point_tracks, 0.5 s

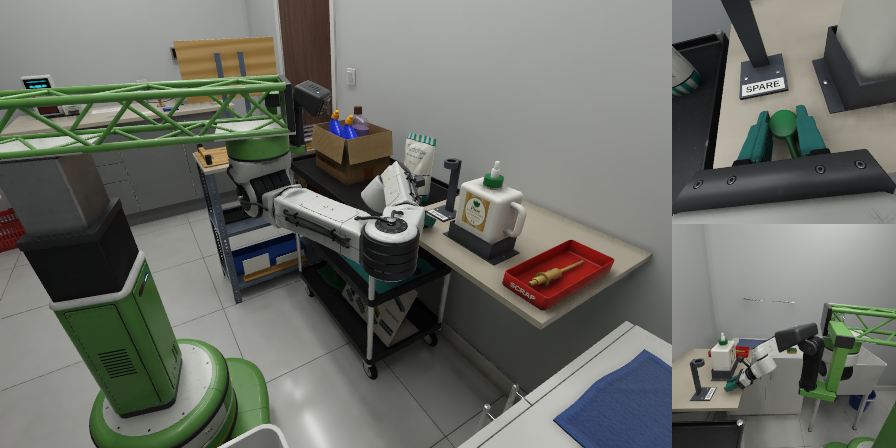R 278 -15 1051, 74 28 62, 47 44 -77, 32. Base. Camera 553, -3 -86 -51
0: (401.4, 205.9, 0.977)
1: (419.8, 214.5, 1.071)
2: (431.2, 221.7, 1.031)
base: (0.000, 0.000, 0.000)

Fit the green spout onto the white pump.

0: (407.0, 173.5, 0.925)
1: (430.1, 187.8, 1.005)
2: (434.7, 190.3, 0.989)
